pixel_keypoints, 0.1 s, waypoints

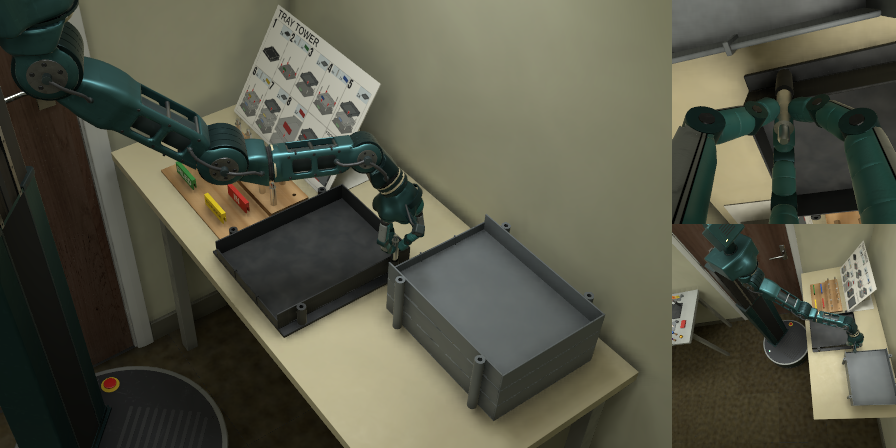R 121 40 1801, 0 72 69, -99 -10 10, 9, tips 0 -13 152, 11 6 152, -11 7 152. Base. Camera 1363, 0 -73 -68

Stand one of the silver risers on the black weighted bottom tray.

R561465502563530502553528501t500511494i484491490m516491491 B500500500
